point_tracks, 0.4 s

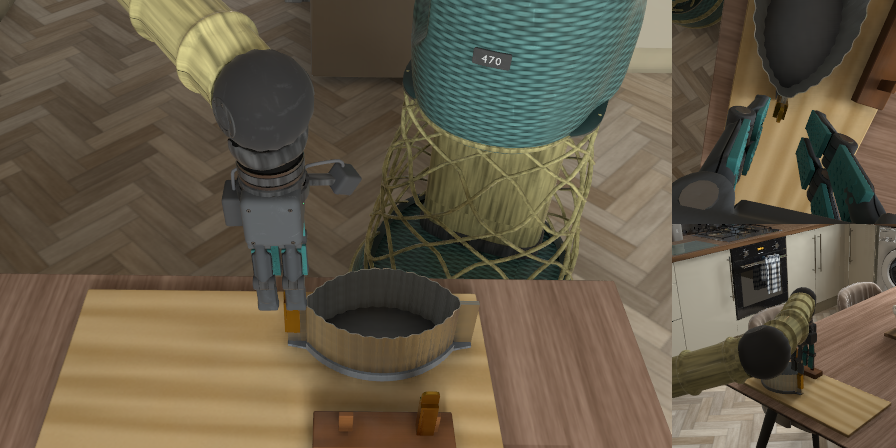R -57 59 777, 2 72 70, -1 70 -72, 39. Camera 710, 2 -72 -69
0: (273.3, 195.2, 0.693)
1: (283.8, 257.7, 0.798)
2: (280.4, 298.5, 0.755)

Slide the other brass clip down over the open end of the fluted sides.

0: (302.3, 224.2, 0.644)
1: (347.9, 283.0, 0.742)
2: (348.2, 328.2, 0.700)
